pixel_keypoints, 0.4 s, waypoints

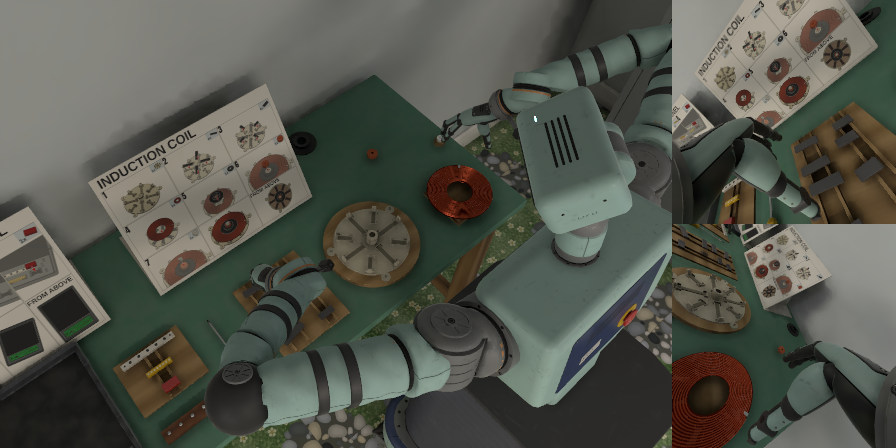R 296 -188 1361, 0 54 84, -96 -22 14, 81, tips 13 -10 103, 20 89 104, 5 90 105. L -132 137 1217, 0 53 85, 80 51 -32, 61, tips 13 11 103, 13 -89 104, 5 -37 62. Base. Camera 1960, 0 -53 -84

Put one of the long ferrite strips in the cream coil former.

R639319500t500500500m500500500 L432567502450621503425594500t500489501i500511501m500500500 B500500500
